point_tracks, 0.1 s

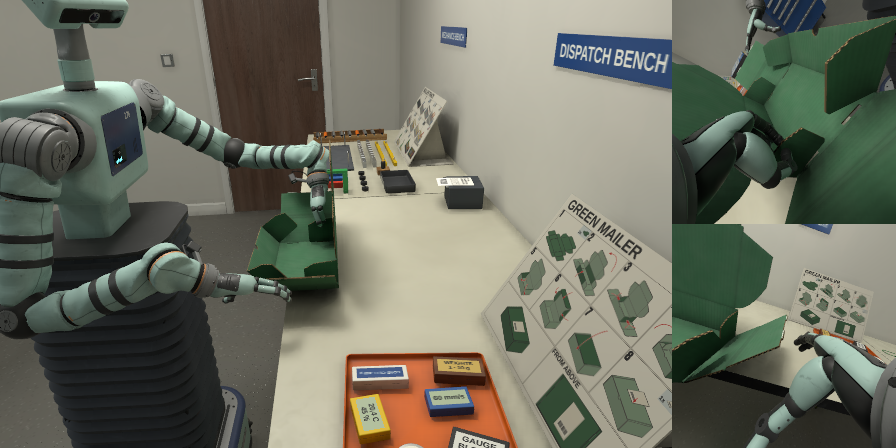R -159 157 945, 31 57 76, 95 -13 -29, 81, tips 13 -31 89, 17 110 90, 3 110 91. L -40 6 1297, 19 89 41, -2 -41 91, 0, tips 16 -35 89, 16 -47 91, 5 -37 53. Base. Camera 585, -5 -91 -41
0: (229.8, 270.6, 0.853)
1: (236.3, 301.2, 0.959)
2: (280.1, 297.1, 0.930)
3: (0.013, -0.031, 0.089)
4: (0.017, 0.110, 0.090)
5: (0.003, 0.110, 0.091)
10: (312.1, 185.9, 1.248)
11: (320.9, 223.6, 1.306)
12: (320.8, 226.6, 1.287)
13: (0.016, -0.035, 0.089)
14: (0.016, -0.047, 0.091)
15: (0.005, -0.037, 0.053)
base: (0.000, 0.000, 0.000)

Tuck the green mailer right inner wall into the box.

0: (230.5, 270.9, 0.878)
1: (237.4, 300.9, 0.983)
2: (279.9, 296.9, 0.954)
3: (0.013, -0.031, 0.090)
5: (0.003, 0.111, 0.091)
10: (312.8, 185.6, 1.248)
11: (321.5, 223.4, 1.306)
12: (321.4, 226.3, 1.288)
13: (0.018, -0.054, 0.075)
14: (0.020, -0.029, 0.077)
